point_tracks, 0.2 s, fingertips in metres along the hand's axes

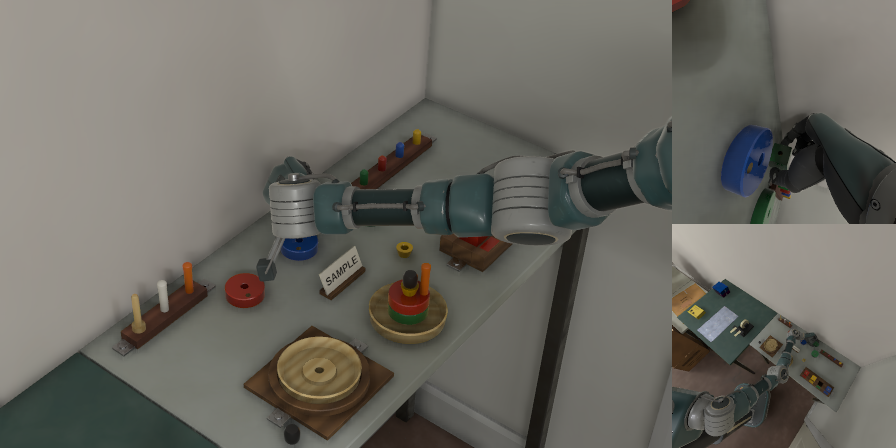R -33 -32 1712, 53 11 84, -74 -44 52, 21, tips 15 22 125, 16 72 125, 6 44 74, -10 41 66, -22 39 60. Base. Camera 1077, 2 -78 -63
0: (267.8, 191.6, 1.611)
1: (322.9, 207.9, 1.702)
2: (303.4, 196.4, 1.723)
3 thumb: (0.015, 0.022, 0.125)
4 index: (0.016, 0.072, 0.125)
5 middle: (0.006, 0.044, 0.074)
6 ring: (-0.010, 0.041, 0.066)
7 little: (-0.022, 0.039, 0.060)
base: (0.000, 0.000, 0.000)

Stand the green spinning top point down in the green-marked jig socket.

0: (267.5, 191.7, 1.611)
1: (321.2, 207.1, 1.703)
2: (304.6, 197.3, 1.721)
3 thumb: (0.015, 0.027, 0.125)
4 index: (0.016, 0.067, 0.125)
5 middle: (0.005, 0.044, 0.074)
7 little: (-0.021, 0.039, 0.059)
